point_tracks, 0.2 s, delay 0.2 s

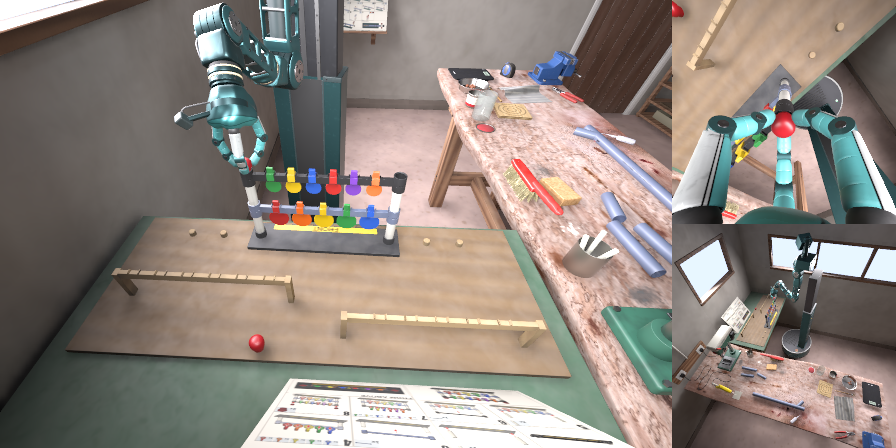R -197 -132 647, -1 72 69, -20 -68 71, 24, tips 0 -21 152, 17 10 151, -18 10 152. Base. Camera 612, 1 -71 -71
0: (230.4, 105.9, 0.564)
1: (243.1, 167.0, 0.631)
2: (243.3, 156.0, 0.662)
3: (0.000, -0.021, 0.152)
4: (0.017, 0.010, 0.151)
5: (-0.018, 0.010, 0.152)
base: (0.000, 0.000, 0.000)

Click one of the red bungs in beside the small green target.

0: (231.2, 111.1, 0.571)
1: (244.2, 171.6, 0.637)
2: (244.3, 158.9, 0.672)
3: (0.000, -0.023, 0.152)
4: (0.020, 0.011, 0.152)
5: (-0.021, 0.012, 0.152)
